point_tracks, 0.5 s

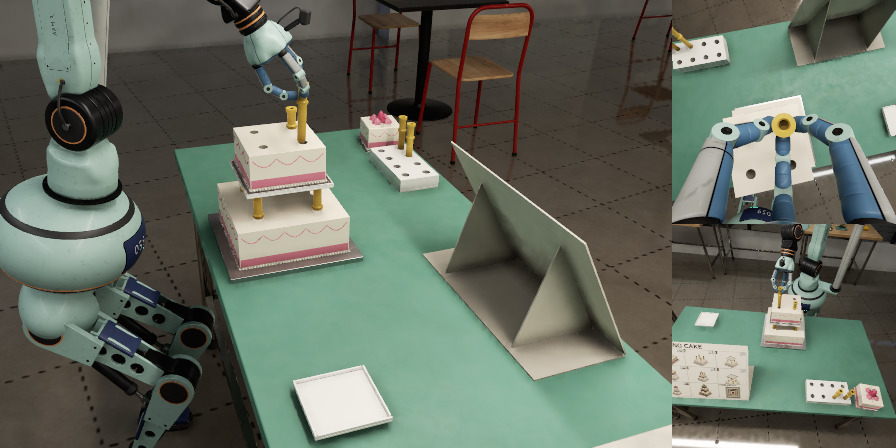R -74 -262 1308, 51 72 47, -32 67 -67, 13, tips 0 -17 146, 14 8 146, -10 4 143. Base. Camera 779, 1 -87 -50
0: (263.2, 39.3, 1.252)
1: (300.4, 86.3, 1.319)
2: (294.4, 95.2, 1.297)
3: (0.000, -0.017, 0.146)
4: (0.014, 0.008, 0.146)
5: (-0.010, 0.004, 0.143)
base: (0.000, 0.000, 0.000)

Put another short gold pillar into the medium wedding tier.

0: (262.9, 45.0, 1.256)
1: (299.0, 93.1, 1.319)
2: (295.4, 98.6, 1.306)
3: (0.001, -0.007, 0.141)
4: (0.005, -0.001, 0.140)
5: (-0.003, 0.002, 0.141)
